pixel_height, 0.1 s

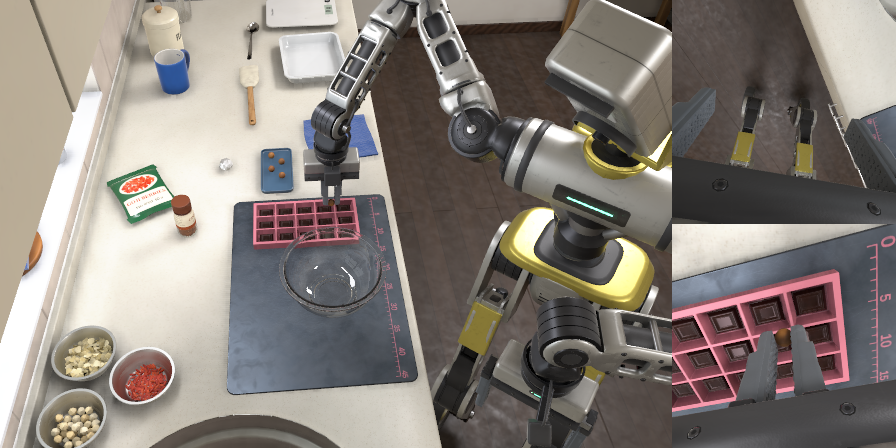R -9 951 958, 0 100 0, 100 0 7, 14. L 250 783 375, 0 100 0, -83 0 56, 110. Base. Camera 1011, 0 73 68, 100 0 0

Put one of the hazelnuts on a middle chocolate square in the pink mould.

R344205058499500500498 L524419228 B500500500
